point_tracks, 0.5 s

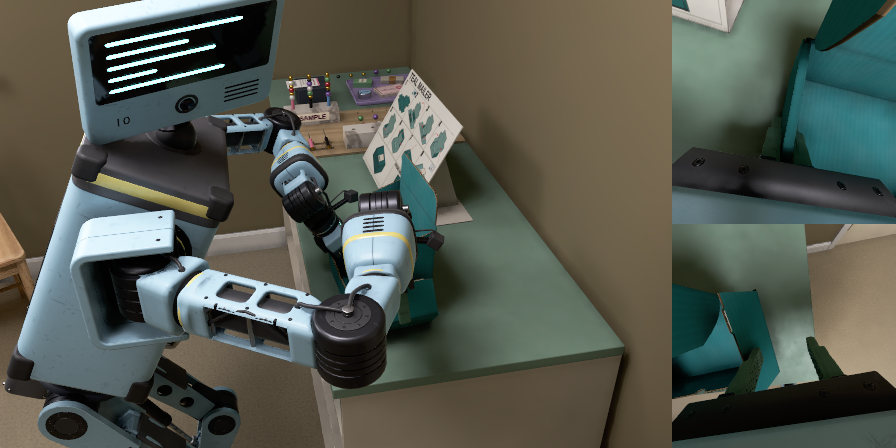R 115 150 1255, 18 82 54, 23 50 -84, 61. L 53 78 1559, 59 60 54, 24 50 -83, 9. Base. Camera 918, -5 -85 -53
0: (388.1, 252.5, 1.190)
1: (390.9, 291.4, 1.288)
2: (404.2, 317.7, 1.221)
10: (327.1, 225.6, 1.495)
11: (359.9, 260.5, 1.547)
12: (356.5, 253.5, 1.571)
base: (0.000, 0.000, 0.000)

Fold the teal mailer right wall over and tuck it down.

0: (381.6, 245.2, 1.230)
1: (384.2, 282.2, 1.332)
2: (398.0, 309.9, 1.257)
10: (326.7, 227.6, 1.497)
11: (360.1, 261.3, 1.550)
12: (357.0, 254.9, 1.573)
